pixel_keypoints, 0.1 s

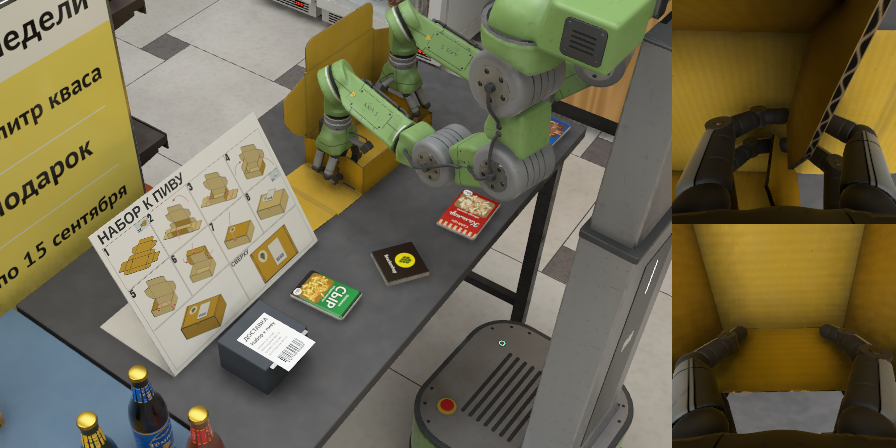R 146 -250 2066, 0 72 70, -77 -45 46, 80, tips 18 -48 146, 18 48 146, -18 49 146, -18 -48 146. L 2 -109 1972, -2 71 71, -65 53 -55, 0, tips 19 12 127, 18 -2 127, -18 -13 127, -18 2 128. Base. Camera 1298, 0 -71 -70

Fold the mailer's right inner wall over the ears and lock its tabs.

R563277502577353501543328501t500500500i500500500m500500500r500500500 L503371506499437506505430506t500493499i500507498m500504498r500492497 B500500500
